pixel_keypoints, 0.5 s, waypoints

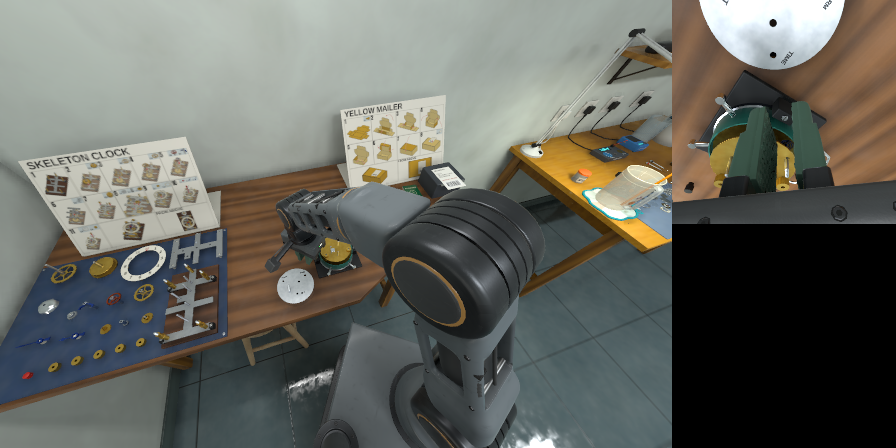R -81 85 625, -1 61 79, -89 -36 27, 15. Base. Head 17 52. Camera 643, 0 -61 -79

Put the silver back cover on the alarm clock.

R443550474458580489445585465 B501500500
